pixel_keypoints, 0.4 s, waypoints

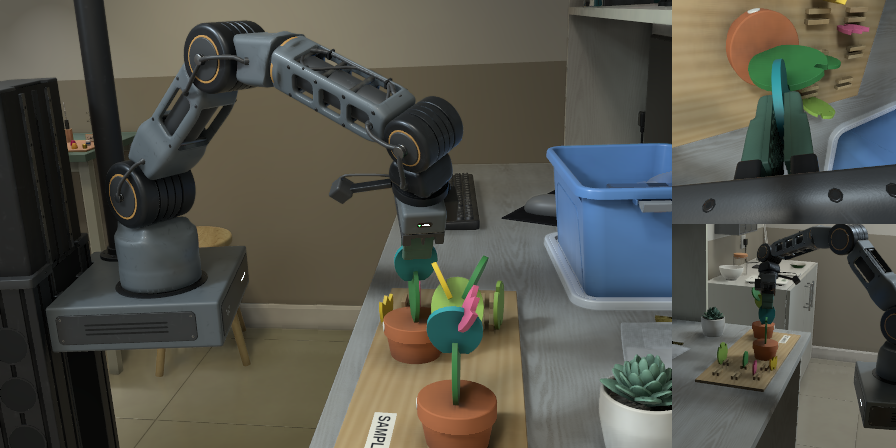R 108 30 996, 3 72 69, -6 -69 72, 6. Base. Camera 498, -5 -96 -28

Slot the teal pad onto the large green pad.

R583432501581548496577518505
